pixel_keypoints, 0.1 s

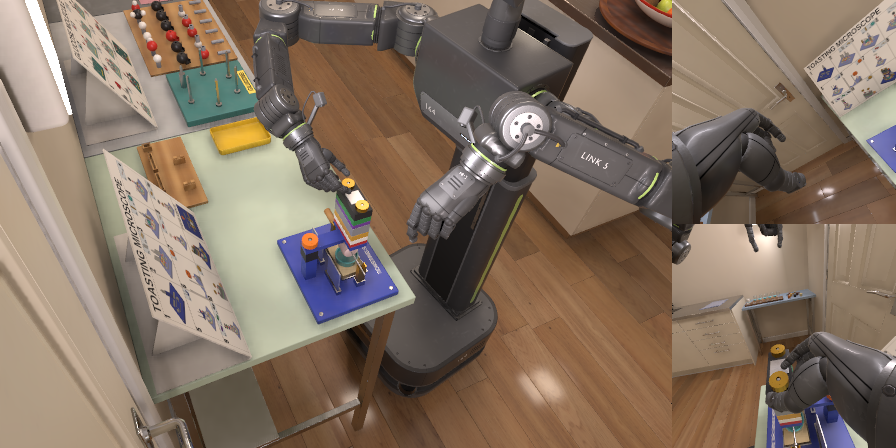R 21 -87 1119, 72 43 54, 3 77 -64, 23, tips 12 15 104, 12 64 106, 6 37 62, -8 34 55, -18 32 50. L 141 6 828, -6 64 76, 84 -38 39, 33, tips 13 -8 105, 12 -70 105, 5 -37 62, -9 -34 56, -18 -32 50. Base. Camera 1046, 6 -64 -76

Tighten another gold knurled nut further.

R465391506510424505510450502t500500500i500500500m500500500r500500500l500500500 L610420500605496499580514501t500500500i500500500m500500500r500500500l501500499 B500500500
